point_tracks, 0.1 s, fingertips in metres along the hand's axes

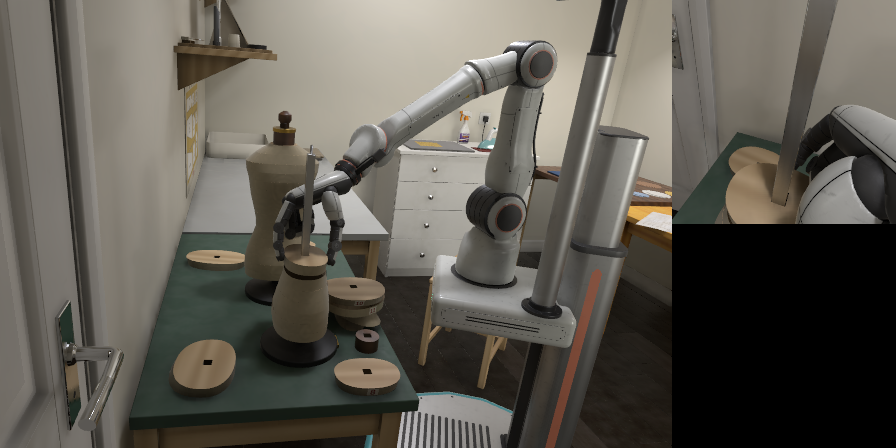R -63 62 1030, -7 99 -15, -98 -10 -19, 55, tips 20 15 177, 21 118 178, 9 64 89, -15 61 80, -31 59 72. Base. Camera 608, 8 -94 -32
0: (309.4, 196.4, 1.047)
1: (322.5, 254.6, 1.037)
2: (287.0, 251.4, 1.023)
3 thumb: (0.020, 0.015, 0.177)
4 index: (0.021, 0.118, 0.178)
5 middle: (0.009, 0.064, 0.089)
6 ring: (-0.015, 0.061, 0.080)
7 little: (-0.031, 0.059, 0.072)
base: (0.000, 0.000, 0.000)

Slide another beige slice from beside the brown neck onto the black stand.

0: (309.5, 199.8, 1.050)
1: (318.8, 257.6, 1.038)
2: (290.5, 255.0, 1.027)
3 thumb: (0.023, 0.057, 0.169)
4 index: (0.025, 0.075, 0.169)
6 ring: (-0.015, 0.062, 0.079)
